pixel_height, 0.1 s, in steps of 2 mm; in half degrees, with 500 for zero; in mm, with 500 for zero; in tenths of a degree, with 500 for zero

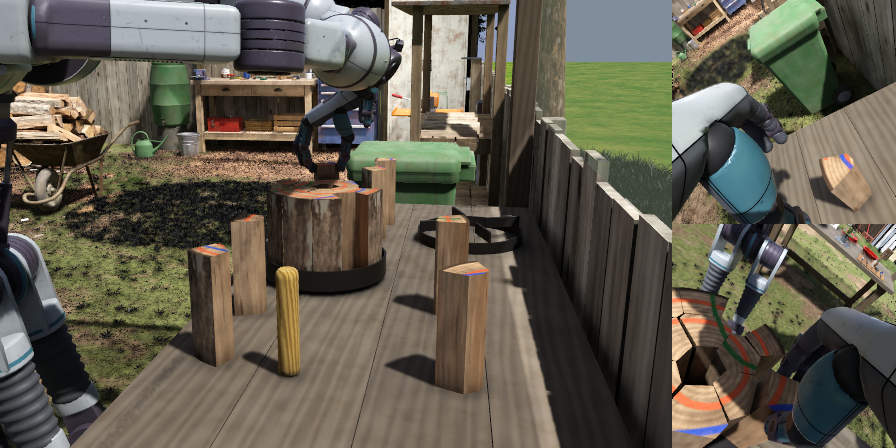R -24 267 1521, 1 100 0, -100 1 1, 43, tips 21 26 153, 30 86 154, 6 91 154. L 82 199 1829, 0 100 0, -6 0 -100, 85, tips 21 -5 154, 30 -111 155, 6 -111 154. Base. Camera 1344, 0 26 97, 100 1 0

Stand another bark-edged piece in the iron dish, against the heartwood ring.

R326168533502500500485t503534491i499479494m500488497 L367117572t500500500i500500500m500500500 B500500500
